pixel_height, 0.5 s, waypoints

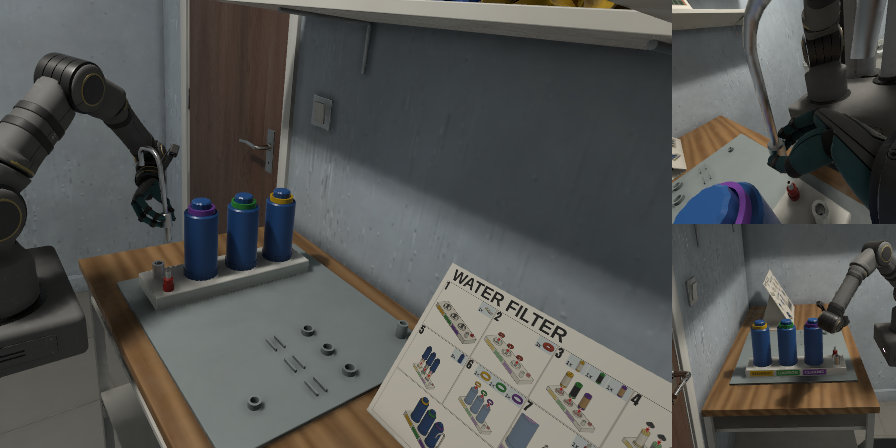R -312 406 885, 76 48 -44, -51 1 -86, 15, tips 13 26 104, 20 53 105, 5 54 105. Base. Camera 608, 5 39 92, 99 -12 0

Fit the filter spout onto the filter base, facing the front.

R154238139503522503485t502522491i498488496m500488496 B500501500
